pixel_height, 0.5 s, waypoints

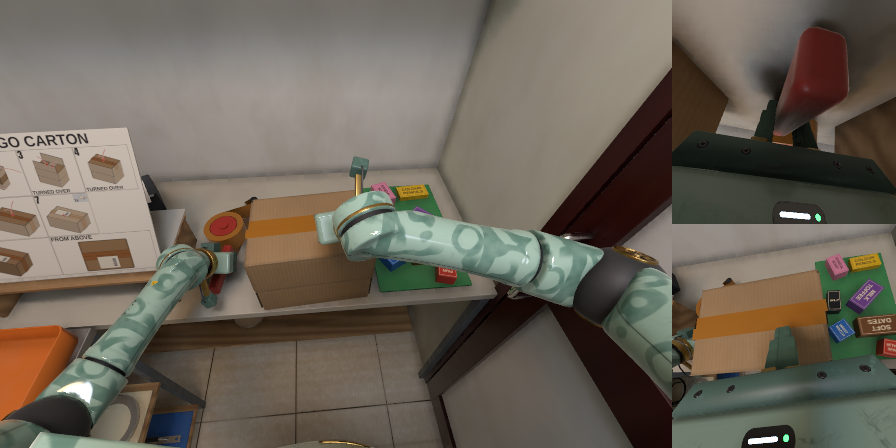R 10 420 379, -15 71 69, 98 -2 22, 0. L -289 648 450, 6 77 64, -100 3 5, 22. Base. Head 5 49. Camera 672, 0 75 66, 100 0 0

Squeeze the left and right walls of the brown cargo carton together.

R341220252 L226257024502500502478 B500500500
